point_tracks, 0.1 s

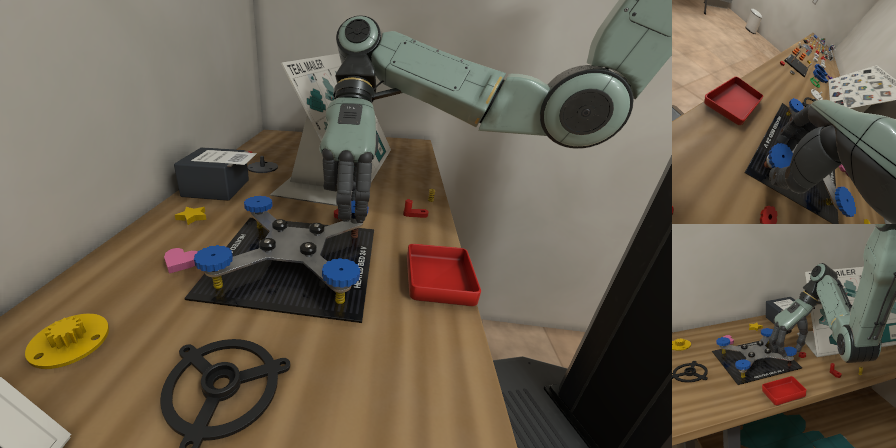R 33 -33 587, -2 88 47, -17 46 -87, 40, tips 18 26 149, 31 84 150, 8 86 150, -13 52 67. Camera 317, 2 -88 -48
0: (358.4, 130.3, 0.530)
1: (356.8, 195.9, 0.613)
2: (352.4, 211.0, 0.561)
3: (0.018, 0.026, 0.149)
4: (0.031, 0.084, 0.150)
5: (0.008, 0.086, 0.150)
6: (-0.013, 0.052, 0.067)

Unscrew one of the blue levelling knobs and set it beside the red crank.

0: (358.9, 125.8, 0.527)
1: (357.7, 194.2, 0.603)
2: (352.2, 204.9, 0.566)
3: (0.020, 0.045, 0.145)
4: (0.030, 0.076, 0.148)
5: (0.008, 0.076, 0.147)
6: (-0.013, 0.051, 0.067)
